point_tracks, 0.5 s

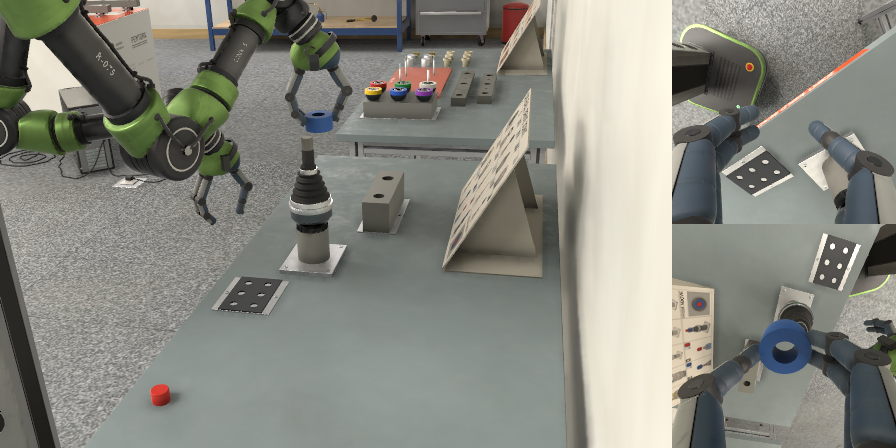R -32 -204 1399, 5 91 41, -99 9 -6, 42, tips 0 -30 145, 12 30 146, -12 29 147. L -232 -26 1553, 4 91 41, 84 -26 48, 50, tips 0 35 146, 12 -33 147, -12 -33 147. Base. Camera 706, -5 -91 -41
0: (313.9, 49.1, 1.349)
1: (334.5, 112.4, 1.401)
2: (301.4, 115.0, 1.397)
3: (0.000, -0.030, 0.145)
4: (0.012, 0.030, 0.146)
5: (-0.012, 0.029, 0.147)
10: (217.0, 155.8, 1.503)
11: (238.6, 206.4, 1.570)
12: (207.7, 214.9, 1.536)
13: (0.000, 0.035, 0.146)
14: (0.012, -0.033, 0.147)
15: (-0.012, -0.033, 0.147)
base: (0.000, 0.000, 0.000)

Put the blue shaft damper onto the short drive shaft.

0: (300.6, 50.7, 1.373)
1: (317.4, 113.1, 1.424)
2: (292.5, 115.1, 1.421)
3: (0.000, -0.013, 0.140)
4: (0.012, 0.016, 0.143)
5: (-0.012, 0.015, 0.143)
10: (216.9, 155.8, 1.503)
11: (238.5, 206.3, 1.570)
12: (207.7, 214.9, 1.536)
13: (0.000, 0.034, 0.145)
